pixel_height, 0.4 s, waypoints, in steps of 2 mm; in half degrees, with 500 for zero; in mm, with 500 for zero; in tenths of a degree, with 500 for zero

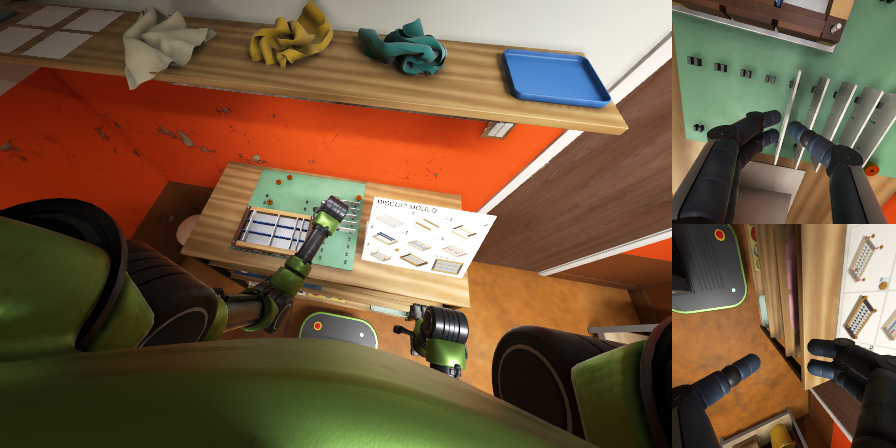R 247 783 50, 7 93 37, 17 -38 91, 45, tips 0 -32 130, 12 31 130, -12 30 130. L -5 850 444, -1 100 -1, 5 1 100, 7, tips 0 13 145, 12 -12 147, -12 -12 146. Base. Camera 1754, 0 89 46, 100 0 0

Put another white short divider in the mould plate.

R412322486t500500499i500500500m500500500 L338224444501515499501t500500500i500500500m500500500 B500500500
